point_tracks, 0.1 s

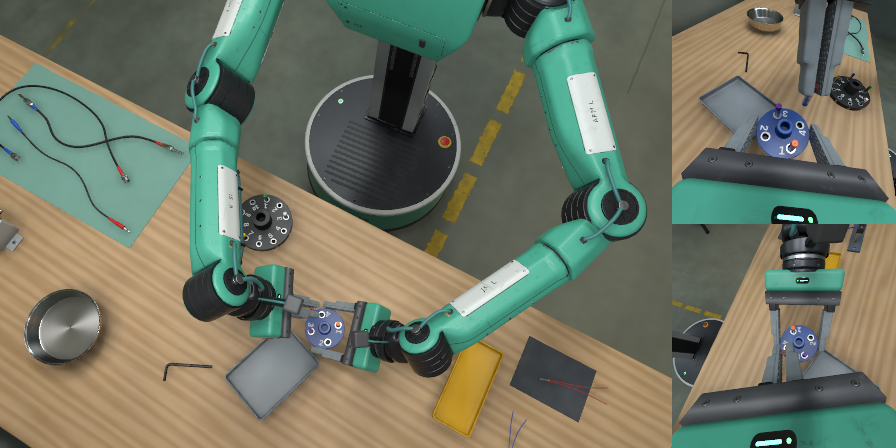R -44 150 808, 60 26 76, -3 95 -31, 7. L -21 195 861, -78 -1 62, 25 -92 30, 74. Camera 1780, 0 -31 -95
0: (260.4, 298.9, 0.717)
1: (310.2, 300.7, 0.812)
2: (309.5, 316.0, 0.804)
10: (377.9, 337.6, 0.786)
11: (330.4, 302.6, 0.875)
12: (317.3, 352.5, 0.846)

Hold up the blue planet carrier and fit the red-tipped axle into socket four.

0: (267.9, 303.7, 0.731)
1: (315.8, 306.8, 0.825)
2: (315.4, 318.4, 0.819)
10: (375.5, 337.5, 0.785)
11: (327.3, 305.3, 0.872)
12: (315.7, 350.0, 0.846)
